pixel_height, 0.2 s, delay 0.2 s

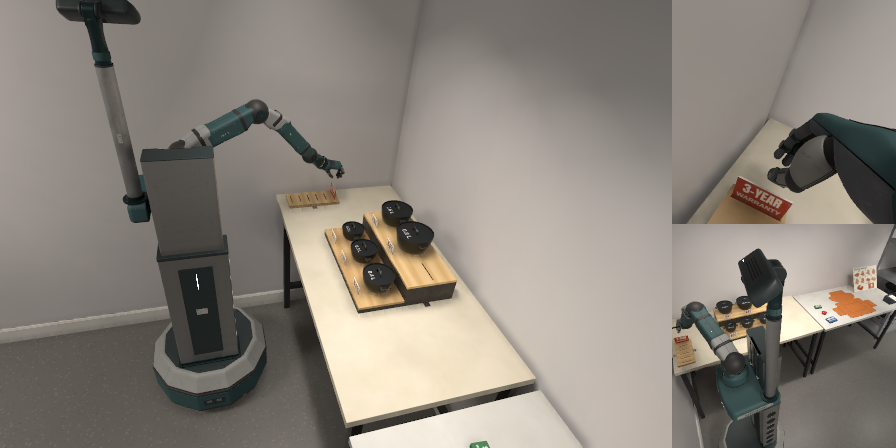R 63 1011 1893, 11 91 39, 96 -20 20, 14, tips 15 32 124, 22 61 125, 4 61 125. Base. Camera 1151, 4 57 82, 100 -7 0

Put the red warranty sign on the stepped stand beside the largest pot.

R333184085500500500499t500500500i500500500m500500500 B500500500
